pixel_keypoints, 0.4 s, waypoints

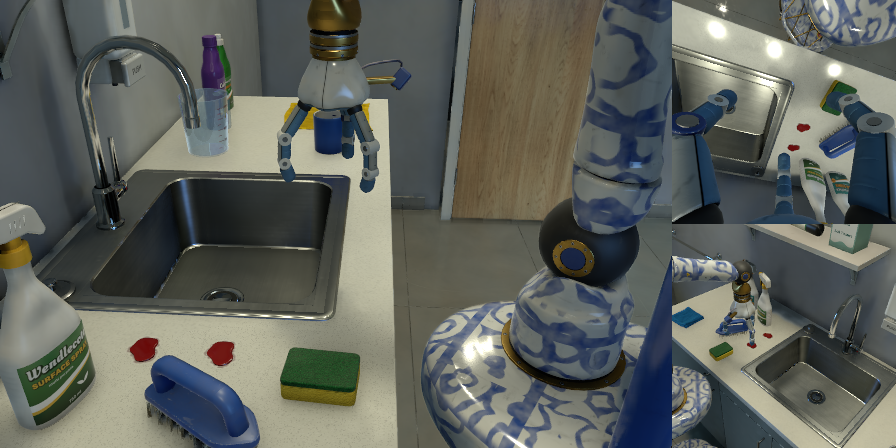R -2 -78 776, 0 87 49, -30 47 -83, 109, tips 0 -66 148, 53 31 148, -53 31 148. Camera 1450, 0 -88 -48

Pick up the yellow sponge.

R493364427494463443490540416t500499499i504503499m496503499
